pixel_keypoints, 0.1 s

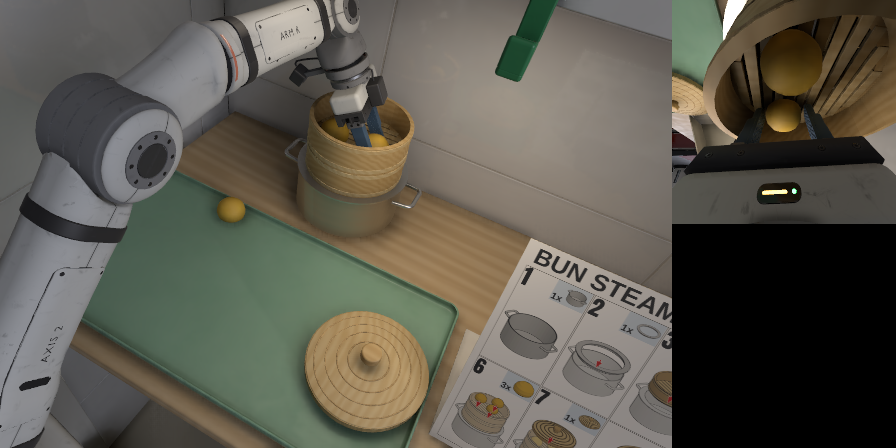R 63 -133 782, 32 74 59, 28 -67 69, 56. Camera 1432, 13 -69 -72

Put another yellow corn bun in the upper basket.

R516281495532398496542361496
